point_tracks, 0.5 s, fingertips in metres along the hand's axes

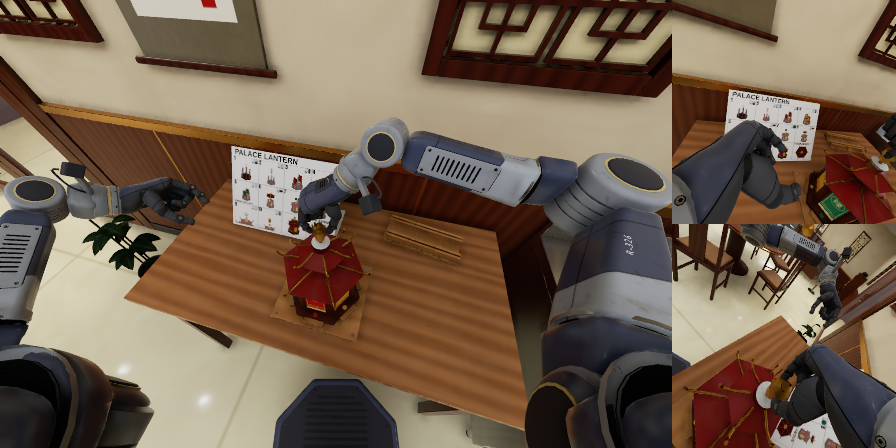R -36 11 523, 0 63 78, -100 -1 0, 15, tips 15 26 124, 15 68 125, 6 45 63, -10 42 56, -22 42 51. L -329 -34 555, 78 48 40, -15 76 -63, 33, tips 15 -14 124, 15 -80 125, 6 -43 74, -10 -40 66, -21 -39 59. Base. Camera 739, 0 -64 -77
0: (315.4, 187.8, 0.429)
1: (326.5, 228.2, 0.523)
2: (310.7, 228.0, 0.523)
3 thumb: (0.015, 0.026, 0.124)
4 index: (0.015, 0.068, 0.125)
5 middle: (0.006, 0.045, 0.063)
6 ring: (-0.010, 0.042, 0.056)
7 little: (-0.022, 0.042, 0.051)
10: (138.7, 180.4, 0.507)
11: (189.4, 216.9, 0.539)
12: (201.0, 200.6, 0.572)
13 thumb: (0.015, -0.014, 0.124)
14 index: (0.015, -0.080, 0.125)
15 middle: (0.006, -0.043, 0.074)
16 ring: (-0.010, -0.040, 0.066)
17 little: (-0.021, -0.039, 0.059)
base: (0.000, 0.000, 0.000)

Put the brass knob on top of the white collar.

0: (315.7, 192.0, 0.437)
1: (323.4, 231.0, 0.530)
2: (314.3, 230.9, 0.530)
3 thumb: (0.015, 0.038, 0.121)
4 index: (0.017, 0.056, 0.122)
6 ring: (-0.011, 0.043, 0.056)
7 little: (-0.021, 0.041, 0.052)
10: (138.6, 180.4, 0.507)
11: (189.2, 216.9, 0.539)
12: (201.0, 200.5, 0.572)
14 index: (0.015, -0.079, 0.125)
15 middle: (0.006, -0.044, 0.073)
